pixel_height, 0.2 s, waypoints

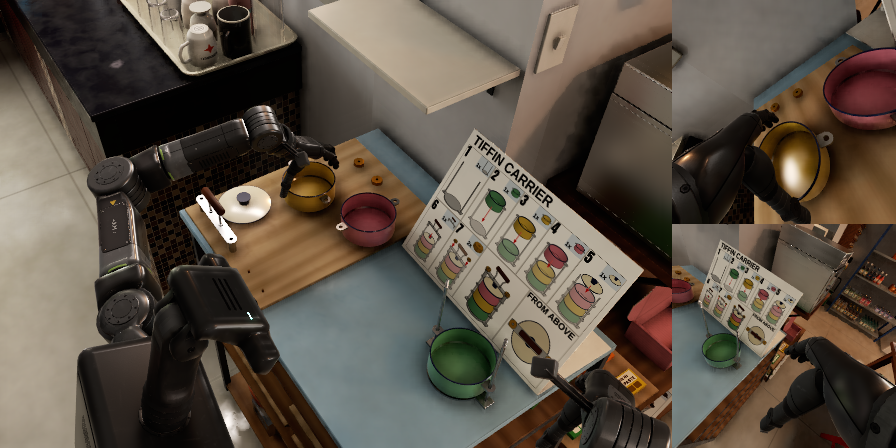R 319 832 435, -22 96 19, 66 0 75, 96, tips 15 -12 123, 21 106 124, 4 106 125, -13 107 122, -28 104 102. L -50 1032 1109, 0 100 0, -75 0 -66, 96, tips 15 27 114, 21 -121 114, 4 -122 116, -13 -122 112, -28 -117 93. Base. Camera 1088, 1 73 69, 100 -1 0

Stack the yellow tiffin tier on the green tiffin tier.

R564413256 L309182048t500495504i500505504m500505504r500506504l500505505 B500500500
